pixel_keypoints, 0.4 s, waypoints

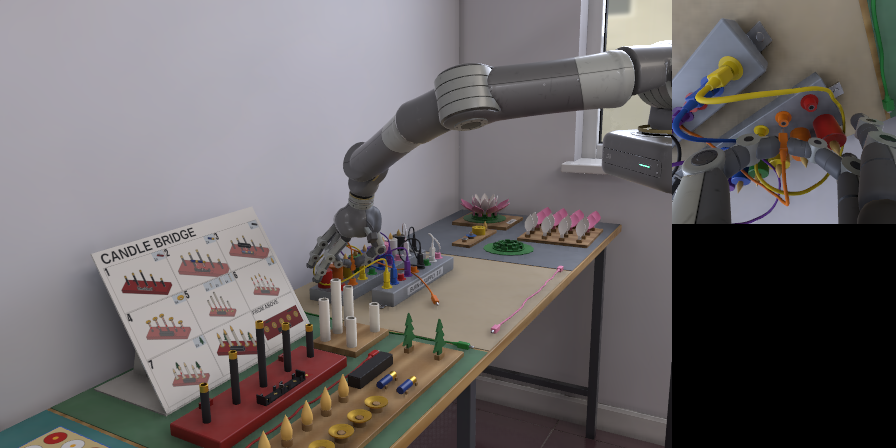R 39 103 1688, -10 86 50, -96 5 -29, 5, tips 0 -16 157, 30 96 176, 0 12 159, -30 96 176. Base. Camera 570, -4 -97 -23

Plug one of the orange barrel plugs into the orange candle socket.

R521498500519560499511561501t500518488i500500500m500471478r500501500 B500500500
